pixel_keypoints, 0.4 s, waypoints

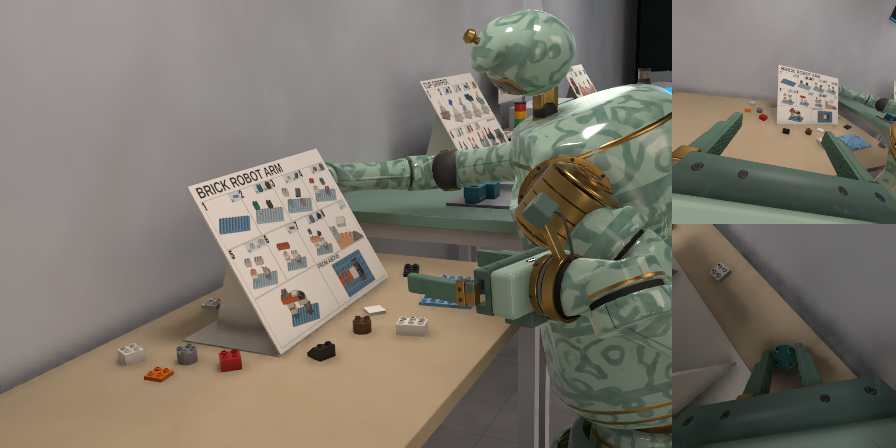R -129 85 1612, -47 87 -14, -55 -17 82, 31. L 135 53 862, -65 -7 75, 75 -19 63, 110. Base. Camera 1230, -5 -97 -23

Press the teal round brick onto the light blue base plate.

R479461516459534511446529505 L707588500 B500500500
